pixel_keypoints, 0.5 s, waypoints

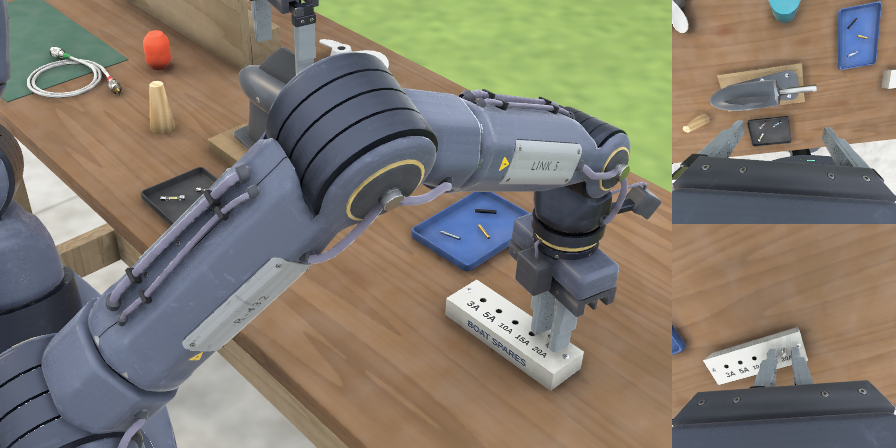R 227 112 997, 2 80 60, 46 53 -71, 20. L -64 -211 1145, 1 80 60, 46 53 -71, 110. Camera 744, -2 -80 -60

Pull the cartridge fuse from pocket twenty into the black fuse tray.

R726524500704644497721669504 L442117500
